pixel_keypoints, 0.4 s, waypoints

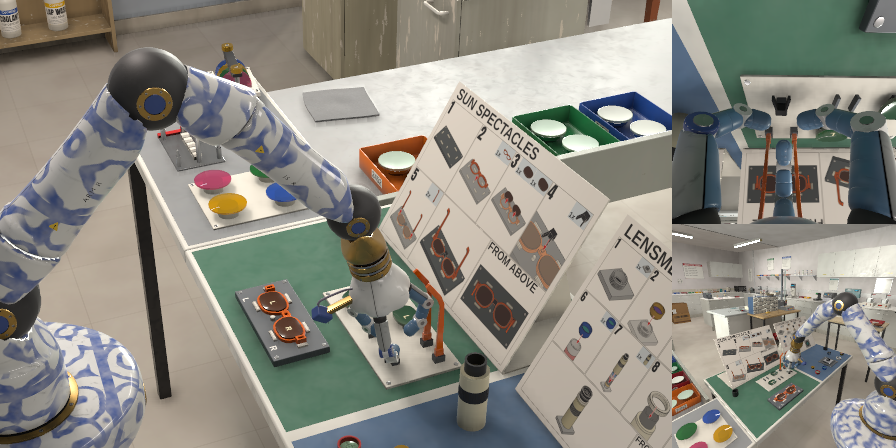R 88 172 1559, 26 75 61, 10 -65 75, 31, tips 0 -23 133, 20 11 133, -21 12 133. Base. Camera 1033, -1 -84 -54

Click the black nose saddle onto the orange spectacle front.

R540604506558707507560672505t500499501i501500500m500500501 B500500500
